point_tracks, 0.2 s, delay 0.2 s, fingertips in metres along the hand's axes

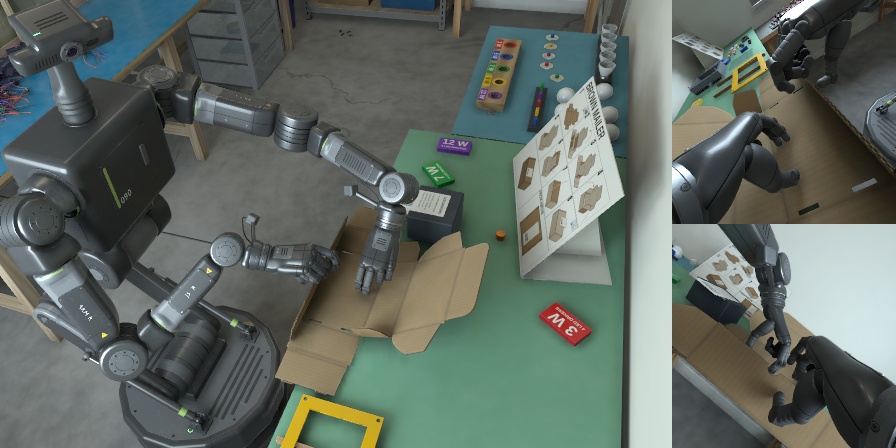R -21 114 1251, 64 58 51, 76 -40 -51, 29, tips 16 17 107, 16 77 107, 6 43 74, -10 40 66, -21 39 60. L 73 123 1296, -7 68 73, 33 -67 66, 45, tips 16 -17 125, 24 -77 125, 6 -78 125, -10 -40 66, -21 -39 60. Base. Camera 1825, -9 -70 -70
0: (288.3, 244.2, 1.191)
1: (317.1, 278.7, 1.264)
2: (333.9, 271.0, 1.239)
3 thumb: (0.016, 0.017, 0.107)
4 index: (0.016, 0.077, 0.107)
5 middle: (0.006, 0.043, 0.074)
6 ring: (-0.010, 0.040, 0.066)
7 little: (-0.021, 0.039, 0.060)
10: (373.2, 242.2, 1.208)
11: (371.3, 266.5, 1.317)
12: (362.8, 287.6, 1.274)
13 thumb: (0.016, -0.017, 0.125)
14 index: (0.024, -0.077, 0.125)
15 middle: (0.006, -0.078, 0.125)
16 ring: (-0.010, -0.040, 0.066)
17 little: (-0.021, -0.039, 0.060)
base: (0.000, 0.000, 0.000)

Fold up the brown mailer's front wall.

0: (302.5, 250.5, 1.188)
1: (331.2, 284.6, 1.260)
2: (347.4, 277.3, 1.236)
3 thumb: (0.015, 0.019, 0.106)
10: (373.3, 246.5, 1.219)
11: (371.5, 268.0, 1.332)
12: (362.3, 291.5, 1.285)
13 thumb: (0.014, -0.015, 0.125)
15 middle: (0.005, -0.088, 0.128)
17 little: (-0.021, -0.040, 0.059)
